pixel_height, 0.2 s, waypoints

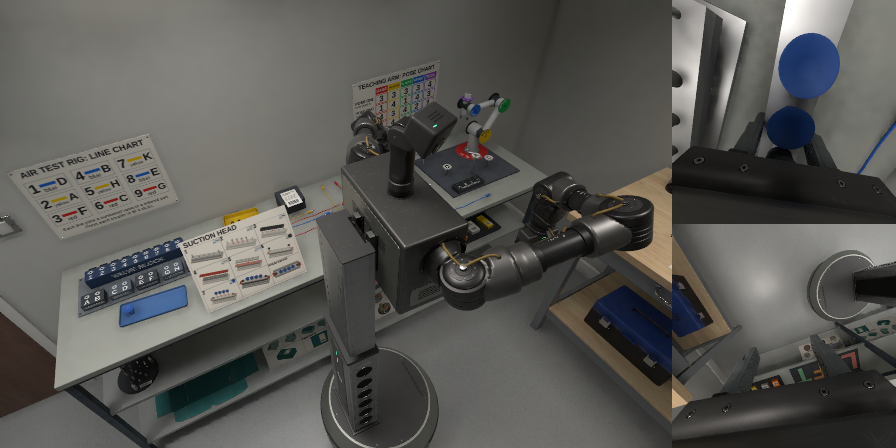R 571 992 840, 0 100 0, -95 0 -30, 71. L 166 1218 1551, 0 100 0, -44 0 90, 50. Base. Camera 1248, -5 69 72, 100 7 0

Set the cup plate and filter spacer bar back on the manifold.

R528255256500500500500 L384175080500500500488
